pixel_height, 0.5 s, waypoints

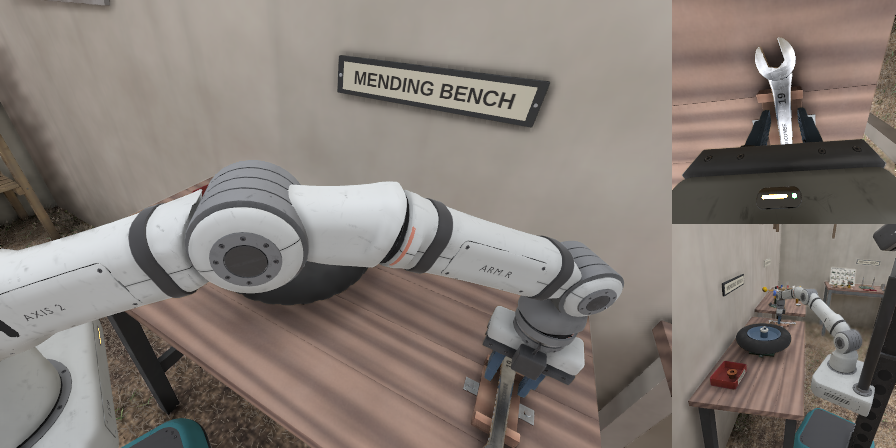R 292 479 267, 0 100 0, 85 0 -53, 39. Base. Camera 507, 2 58 82, 100 -4 0

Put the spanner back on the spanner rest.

R511371049500500500506 B500500500
